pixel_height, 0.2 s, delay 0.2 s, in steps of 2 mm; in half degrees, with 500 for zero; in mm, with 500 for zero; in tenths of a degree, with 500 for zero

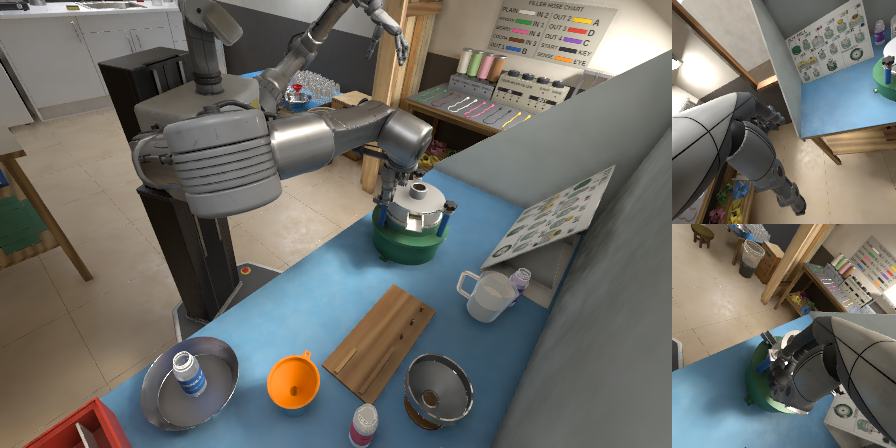R 158 444 640, 0 100 1, 29 0 96, 22, tips 15 29 134, 27 67 136, 8 68 135, -11 47 60. L 190 268 1234, 0 100 0, -95 0 30, 104, tips 9 10 133, 25 -112 135, 7 -113 135, -11 -113 131. Base. Camera 1464, 4 65 76, 100 -7 0

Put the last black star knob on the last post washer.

R389180510500463501485t503533488i495478491m498489496r500500500 L383058598500500500500 B500500500
